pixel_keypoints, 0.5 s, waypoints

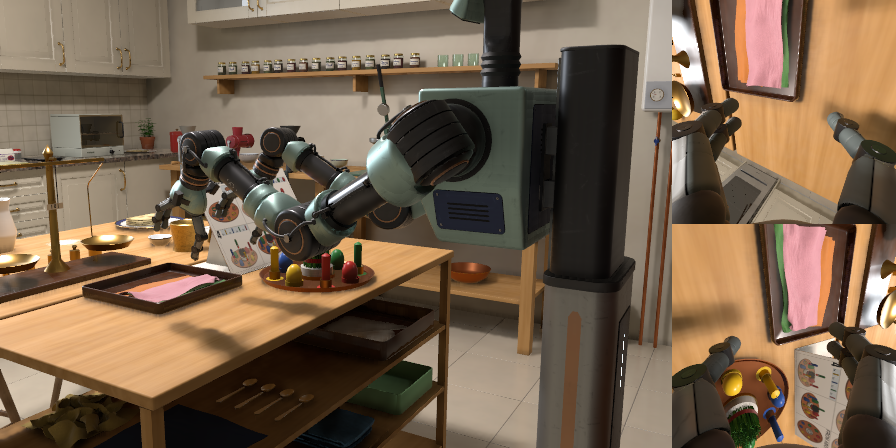R -242 2 1595, -46 83 31, -74 -55 38, 98, tips 0 -58 146, 12 57 147, -12 57 147. L -349 32 1430, -34 80 50, 74 55 -38, 98, tips 0 58 146, 12 -57 147, -12 -57 147. Base. Camera 1226, 0 -98 -18

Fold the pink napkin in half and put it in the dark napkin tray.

R422438499419521499385478500t500500500i500500500m500500500 L355453499361544498324496500t500500500i500500500m500500500 B425511500
